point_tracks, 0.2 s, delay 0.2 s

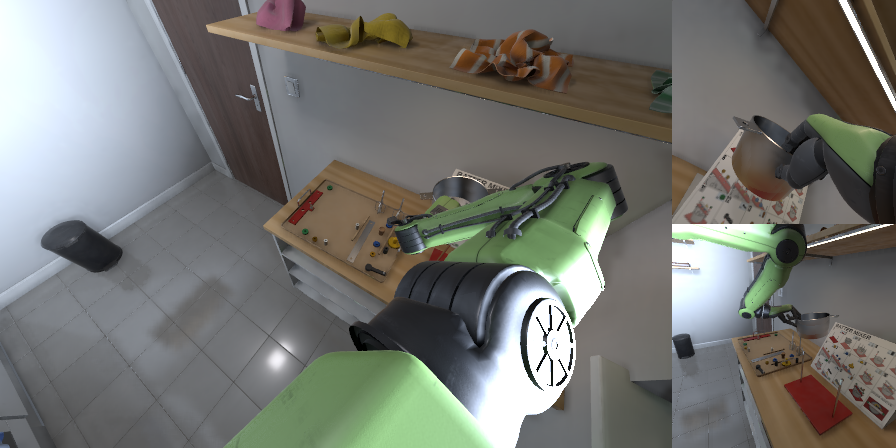R 339 -31 696, 55 16 82, 54 -82 -20, 0, tips 15 42 123, 24 54 125, 7 54 127, -10 43 56. Base. Head -41 53. Camera 838, 0 -61 -80
0: (437.3, 204.2, 0.598)
1: (442.2, 215.7, 0.698)
2: (446.3, 210.4, 0.694)
3: (0.015, 0.042, 0.123)
4: (0.024, 0.054, 0.125)
5: (0.007, 0.054, 0.127)
6: (-0.010, 0.043, 0.056)
base: (0.000, 0.000, 0.000)
head: (-0.713, 0.919)

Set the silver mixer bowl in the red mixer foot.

0: (458.7, 227.0, 0.587)
1: (460.9, 235.4, 0.686)
2: (466.1, 230.5, 0.680)
3: (0.023, 0.082, 0.098)
4: (0.018, 0.033, 0.114)
5: (0.004, 0.027, 0.108)
6: (-0.010, 0.042, 0.056)
head: (-0.711, 0.919)
